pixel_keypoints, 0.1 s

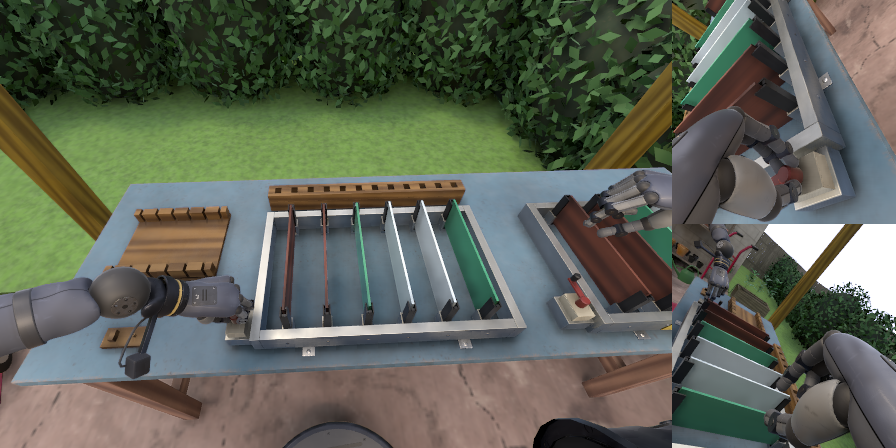R 450 4 500, -49 47 74, -84 -48 -25, 10, tips 15 29 125, 15 65 125, 6 43 74, -10 41 66, -21 39 60. L -210 191 599, -2 51 86, -97 19 -13, 11, tips 15 -34 124, 23 -59 125, 6 -61 126, -11 -43 56, -22 -42 51. Base. Camera 659, 0 -65 -76

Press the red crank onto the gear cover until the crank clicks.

R855443500765507499756497502t500501499i500499500m500500500r500500500l500500500 L377613502392639503401636500t500495499i500503500m500503499r500500500l500500500 B500500500
